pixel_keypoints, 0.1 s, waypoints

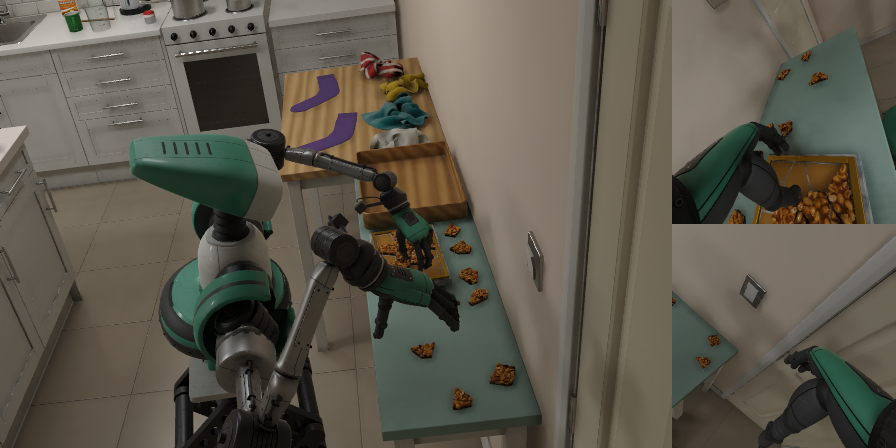R 126 163 1206, 15 83 54, 97 -22 6, 96, tips 15 -12 123, 21 106 124, 4 106 125, -13 107 122, -28 104 102. L 203 96 1936, 14 84 53, -59 -36 73, 52, tips 15 -13 124, 23 -81 126, 6 -81 125, -9 -40 66, -22 -39 59. Base. Camera 1229, -12 -83 -54

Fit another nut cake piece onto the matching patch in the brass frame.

R570561500543660500611636500 L584503485579551488596572482t500500501i500500500m500500500r500500500l500500499 B500500500
